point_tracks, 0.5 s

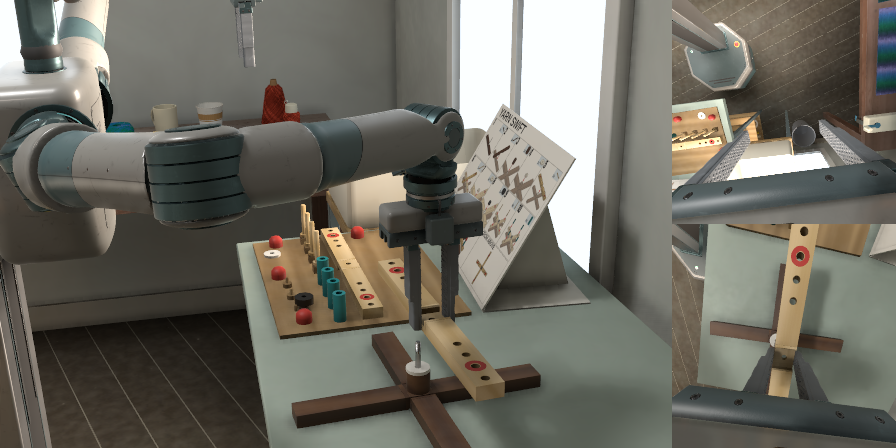R 131 127 1203, 5 94 34, 97 -13 21, 36. L -206 -384 2020, 4 94 34, -18 -33 93, 128. Base. Camera 673, -4 -94 -34
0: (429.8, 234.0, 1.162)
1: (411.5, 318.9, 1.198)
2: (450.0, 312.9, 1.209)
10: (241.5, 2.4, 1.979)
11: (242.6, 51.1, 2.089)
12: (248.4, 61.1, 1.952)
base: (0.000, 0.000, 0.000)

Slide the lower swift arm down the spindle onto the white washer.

0: (416.1, 244.3, 1.170)
1: (401.6, 327.4, 1.207)
2: (431.9, 322.9, 1.216)
10: (241.3, 2.4, 1.979)
11: (242.4, 51.0, 2.089)
12: (248.3, 61.0, 1.952)
